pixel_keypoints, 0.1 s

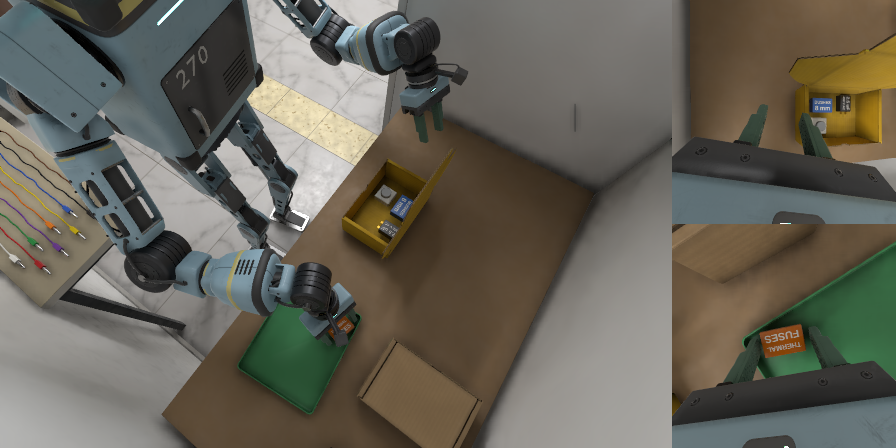R 9 241 823, 26 60 76, -75 62 -23, 68. L 228 -222 852, 31 71 63, -74 60 -32, 45. Base. Camera 876, -4 -39 -92

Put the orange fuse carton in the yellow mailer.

R488621500515636499489672501 L586289500 B500500500
